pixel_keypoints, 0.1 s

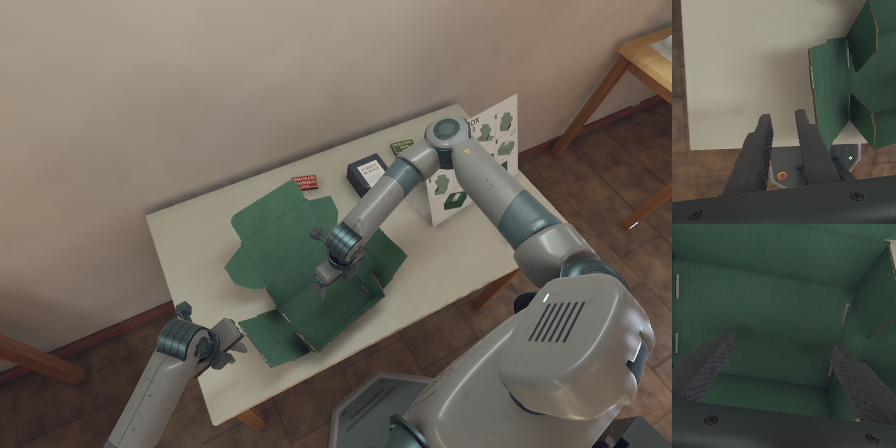R -1 167 1139, -8 49 87, 75 -55 37, 106. L -241 311 970, 14 37 92, 75 -65 15, 26. Base. Camera 1149, 4 -52 -85

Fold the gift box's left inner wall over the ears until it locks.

R510543477494595476518549481 L376691506405686504393702507 B500500500
